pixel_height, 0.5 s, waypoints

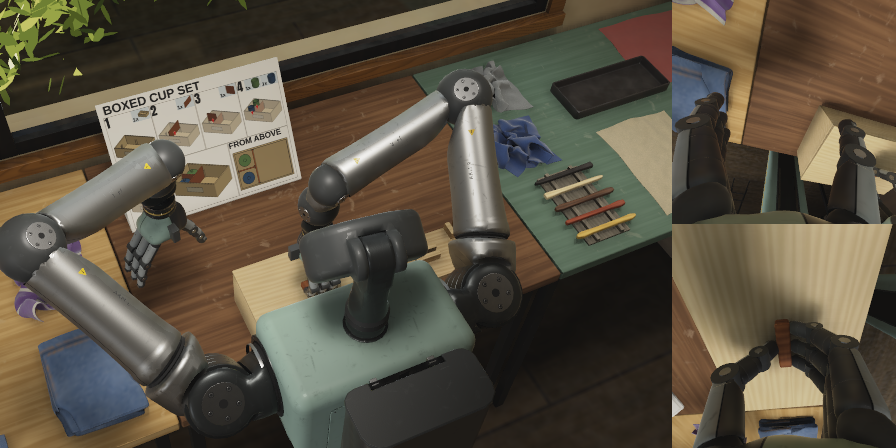R 35 1428 992, 1 100 -2, 43 -2 -90, 10, tips 0 -14 144, 23 14 146, 0 14 146, -23 14 146. L -254 1358 991, 0 100 1, 79 -1 62, 126, tips 0 76 145, 23 -74 147, 0 -74 147, -23 -74 147. Base. Camera 1554, 4 78 62, 100 -5 0

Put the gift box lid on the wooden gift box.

R314281117500500500490t500519491i500489496m500490496r500489496 L167254196500500500500t500500500i500500500m500500500r500501500 B500500500
